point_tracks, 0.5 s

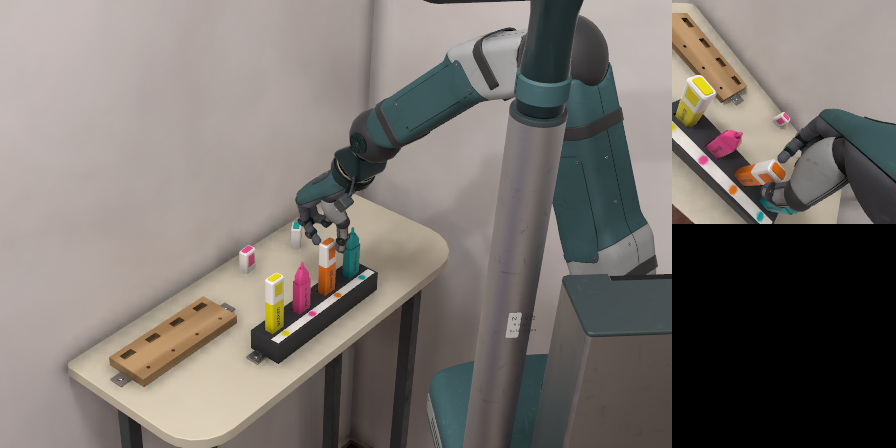R -13 26 1665, 15 81 57, -80 -24 55, 17, tips 15 24 125, 15 69 125, 6 44 72. Base. Camera 1083, 3 -83 -56
0: (314.4, 175.0, 1.597)
1: (336.5, 243.1, 1.655)
2: (317.1, 237.1, 1.676)
3: (0.015, 0.024, 0.125)
4: (0.015, 0.069, 0.125)
5: (0.006, 0.044, 0.072)
base: (0.000, 0.000, 0.000)

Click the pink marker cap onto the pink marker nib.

0: (314.9, 144.4, 1.617)
1: (323.4, 223.6, 1.644)
2: (308.5, 214.8, 1.679)
3: (0.015, 0.020, 0.125)
4: (0.015, 0.074, 0.125)
5: (0.006, 0.044, 0.074)
